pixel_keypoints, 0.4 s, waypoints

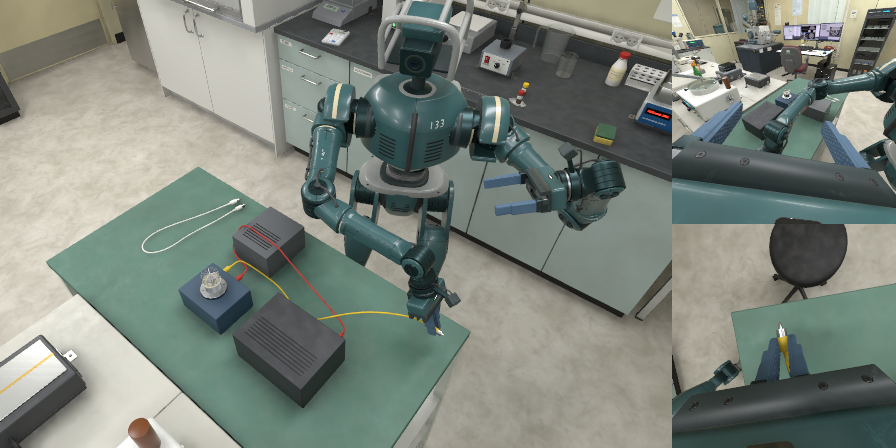R 243 256 1173, 27 82 50, -58 55 -60, 13. L 325 -58 964, -97 14 18, 9 -50 86, 110. Base. Camera 1085, 1 -70 -71

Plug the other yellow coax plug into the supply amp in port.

R569544520576601509569607519 L719443500 B500500500
